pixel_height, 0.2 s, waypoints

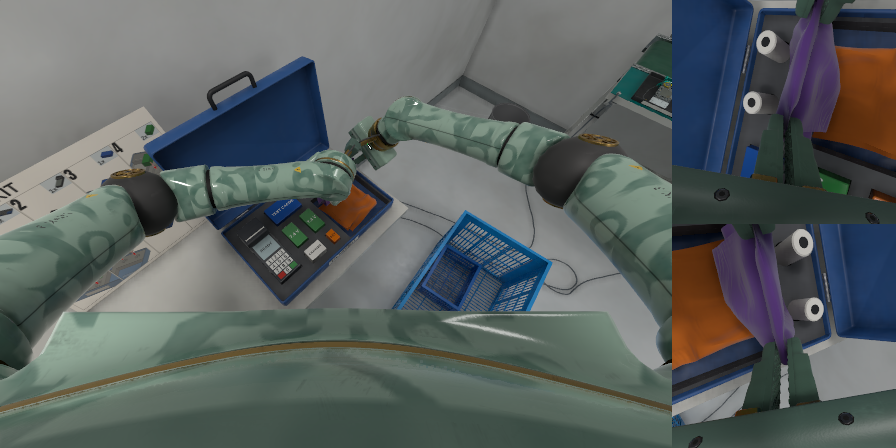R 43 550 473, -46 86 23, -61 -49 62, 8. L -33 549 401, -12 82 56, 62 50 -61, 4. Base. Head 0 63. Camera 672, 0 89 45, 100 0 0

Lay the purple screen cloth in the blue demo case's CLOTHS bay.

R354162118500500500497 L325184118500500501502 B500500500
